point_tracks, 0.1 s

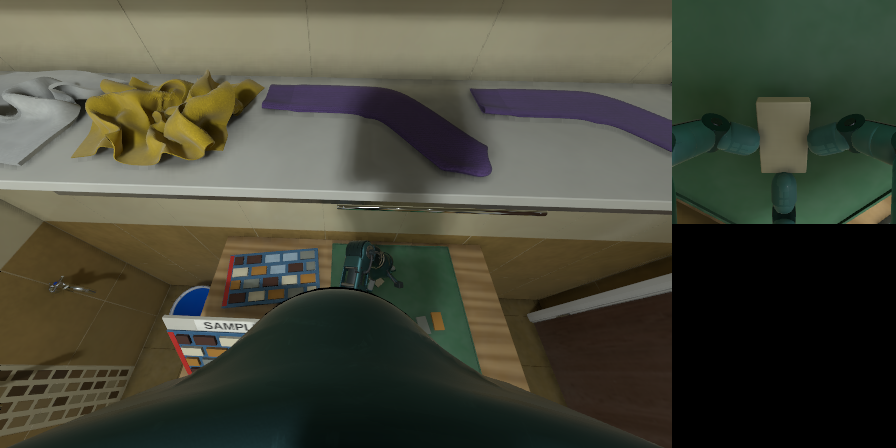R 137 197 834, 0 55 84, -98 15 -10, 35, tips 0 -28 136, 23 14 136, -20 12 135. Base. Head 0 57. Camera 861, 0 -54 -84
0: (376.9, 262.9, 0.734)
1: (379.1, 274.5, 0.837)
2: (364.6, 277.1, 0.831)
3: (0.000, -0.028, 0.136)
4: (0.023, 0.014, 0.136)
5: (-0.020, 0.012, 0.135)
base: (0.000, 0.000, 0.000)
head: (0.001, 1.000)

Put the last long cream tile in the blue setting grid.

0: (360.8, 255.9, 0.747)
1: (362.4, 268.0, 0.851)
2: (352.3, 270.6, 0.845)
3: (0.000, -0.019, 0.131)
4: (0.013, 0.004, 0.128)
5: (-0.015, 0.009, 0.133)
head: (0.004, 1.000)
